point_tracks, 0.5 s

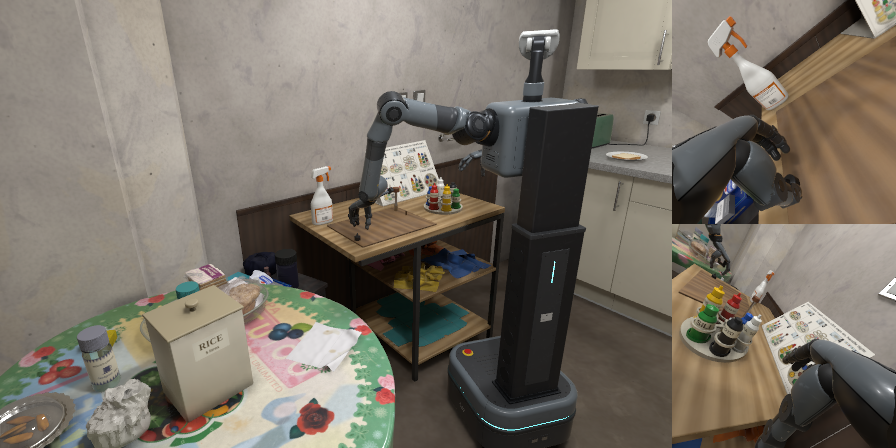R 721 -278 2288, -24 90 37, -97 -24 -3, 96, tips 17 -13 122, 29 106 123, 6 107 125, -18 107 121. L 109 1 1844, 5 93 37, 68 24 -69, 46, tips 17 -16 124, 26 -78 125, 6 -78 125, -13 -40 67. Base. Camera 762, -5 -93 -37
0: (479.5, 148.6, 2.244)
1: (481.8, 173.1, 2.290)
2: (460.8, 167.7, 2.286)
3: (0.017, -0.013, 0.122)
4: (0.029, 0.106, 0.123)
5: (0.006, 0.107, 0.125)
6: (-0.018, 0.107, 0.121)
10: (359.7, 196.5, 1.799)
11: (366.1, 225.1, 1.821)
12: (355.0, 221.4, 1.866)
13: (0.017, -0.016, 0.124)
14: (0.026, -0.078, 0.125)
15: (0.006, -0.078, 0.125)
16: (-0.013, -0.040, 0.067)
base: (0.000, 0.000, 0.000)

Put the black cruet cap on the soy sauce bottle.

0: (479.5, 148.6, 2.244)
1: (481.7, 173.1, 2.290)
2: (460.8, 167.8, 2.286)
10: (356.6, 202.0, 1.793)
11: (363.3, 230.5, 1.816)
12: (351.9, 226.8, 1.860)
16: (-0.013, -0.041, 0.066)
